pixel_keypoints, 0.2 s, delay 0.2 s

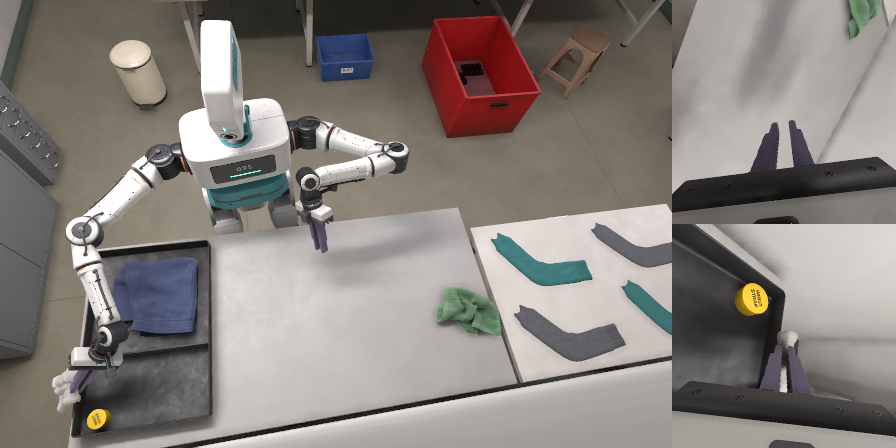R -782 493 1207, -61 72 33, -67 -24 -71, 9. L -50 78 1348, 14 83 55, 69 31 -65, 19. Base. Camera 1429, 7 -45 -89

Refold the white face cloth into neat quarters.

R263708501251743498243743504 L478489500 B500500500
